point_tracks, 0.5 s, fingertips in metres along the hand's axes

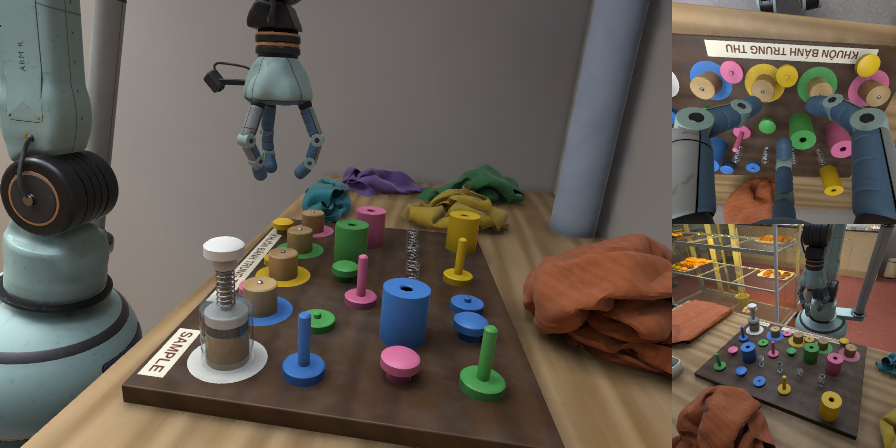R -84 -82 647, -4 95 31, 59 -23 78, 49, tips 0 -33 146, 28 16 146, -28 16 146. Base. Camera 297, 4 -95 -31
0: (276.9, 79.0, 0.609)
1: (259.4, 169.6, 0.620)
2: (292.4, 163.4, 0.673)
3 thumb: (0.000, -0.033, 0.146)
4 index: (0.028, 0.016, 0.146)
5 middle: (-0.028, 0.016, 0.146)
base: (0.000, 0.000, 0.000)

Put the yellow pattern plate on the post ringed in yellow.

0: (276.7, 113.5, 0.628)
1: (258.8, 200.7, 0.639)
2: (292.5, 192.4, 0.692)
3 thumb: (0.000, -0.033, 0.147)
4 index: (0.028, 0.017, 0.147)
5 middle: (-0.028, 0.017, 0.147)
